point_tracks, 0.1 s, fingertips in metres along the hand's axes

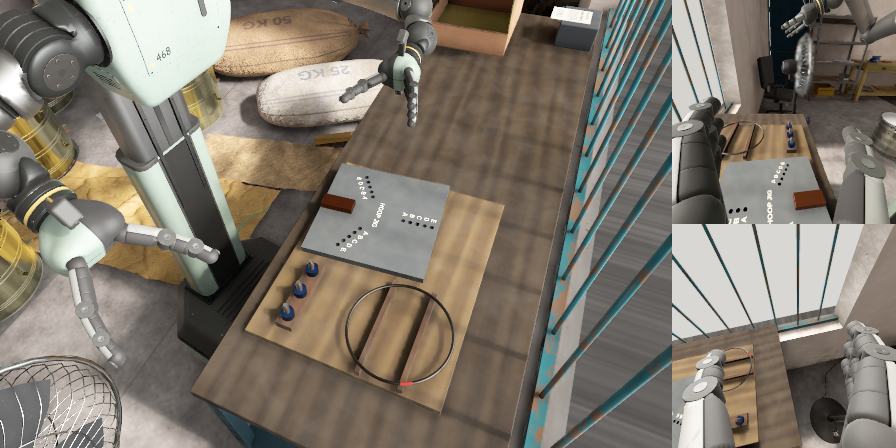R -199 86 536, 76 65 7, -55 69 -47, 126, tips 0 -75 145, 23 74 147, 0 74 147, -23 74 147. L 87 -246 969, -45 75 -48, -88 -30 36, 126, tips 0 76 145, 23 -74 147, 0 -74 147, -23 -74 147. Base. Camera 929, -6 -62 -78
0: (75.9, 230.0, 0.528)
1: (203.5, 252.5, 0.571)
2: (109.8, 351.1, 0.502)
3 thumb: (0.000, -0.075, 0.145)
4 index: (0.023, 0.074, 0.147)
5 middle: (0.000, 0.074, 0.147)
6 ring: (-0.023, 0.074, 0.147)
10: (400.1, 68.6, 1.027)
11: (345.9, 96.2, 0.996)
12: (411.0, 111.1, 0.943)
13 thumb: (0.000, 0.076, 0.145)
14 index: (0.023, -0.074, 0.147)
15 middle: (0.000, -0.074, 0.147)
16 ring: (-0.023, -0.074, 0.147)
base: (0.000, 0.000, 0.000)

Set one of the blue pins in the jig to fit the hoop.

0: (73.2, 227.7, 0.529)
1: (200.9, 250.5, 0.571)
2: (106.7, 348.6, 0.502)
10: (398.5, 67.8, 1.028)
11: (344.3, 95.5, 0.997)
12: (409.4, 110.0, 0.944)
base: (0.006, 0.000, -0.022)
